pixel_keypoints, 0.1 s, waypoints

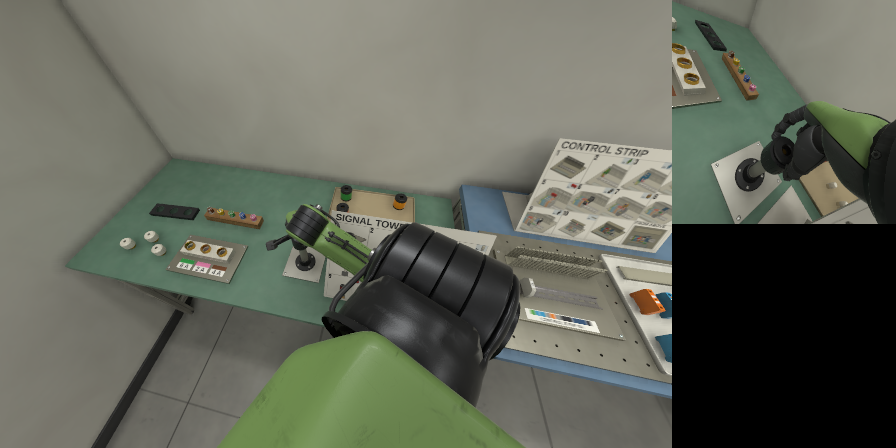R -109 42 670, 0 59 81, -34 -76 55, 17, tips -5 24 124, 35 68 125, 6 45 69, -10 41 62. Base. Head -52 54. Camera 734, 0 -59 -81

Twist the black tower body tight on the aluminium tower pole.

R457482501463525504461513497t518507499i486494498m500500499r500500500 B500500500 E501500
